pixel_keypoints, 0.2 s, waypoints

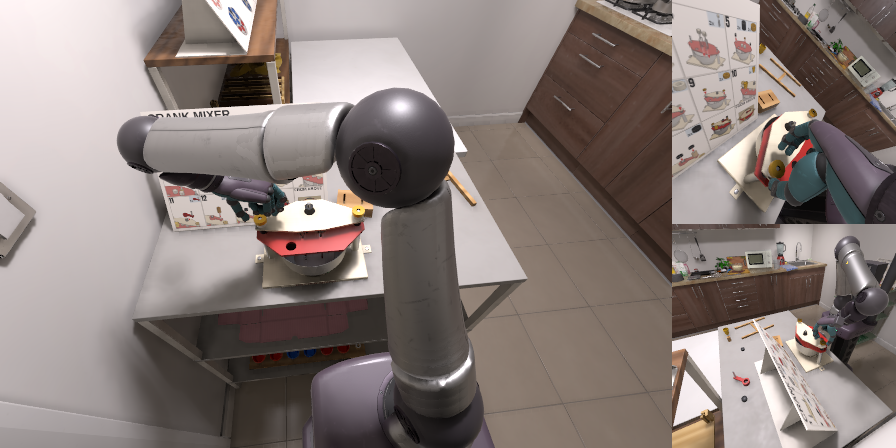R -159 -25 606, 0 62 78, 93 -28 22, 43, tips 15 18 124, 23 76 125, 7 76 125, -10 41 64, -22 40 58. Base. Camera 634, 0 -62 -78

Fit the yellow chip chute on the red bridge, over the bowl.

R425387513420463510452451512t500498500i500502500m500501500r500500502l501500501 B500500499
